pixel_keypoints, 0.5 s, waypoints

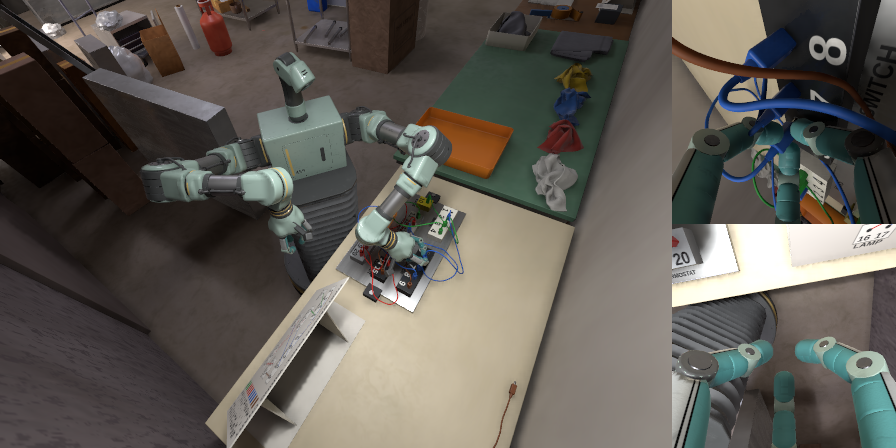R -120 53 873, 11 59 80, -96 28 -8, 23, tips 0 -19 146, 17 9 147, -17 10 147. L 285 109 982, 79 38 48, -61 41 68, 9, tips 0 15 146, 10 -4 143, -12 -2 144. Base. Camera 947, -10 -59 -80

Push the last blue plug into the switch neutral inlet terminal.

R448488500467523500450530499t500500500i500500500m500500500 L560530502583551499588548506t500501502i485507491m517503491 B500500500
